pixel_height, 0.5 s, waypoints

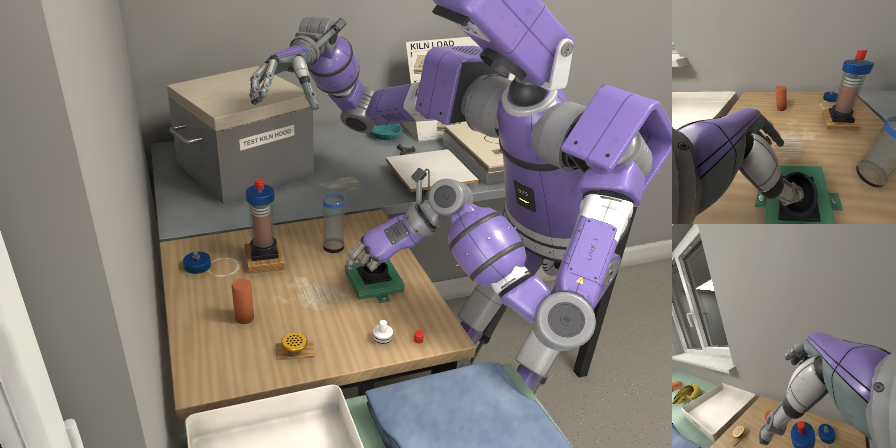R -93 456 1192, 12 62 -77, -84 -35 -41, 96, tips 15 -12 123, 21 106 124, 4 106 125, -13 107 122. L 64 738 1046, -29 86 42, 83 0 56, 45, tips 15 -5 124, 15 -86 125, 6 -44 66, -10 -41 58. Base. Camera 818, 0 53 85, 100 0 0

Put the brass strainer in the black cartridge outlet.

R287098361 L303313071500431501499t500499500i500499500m500501507r500501508
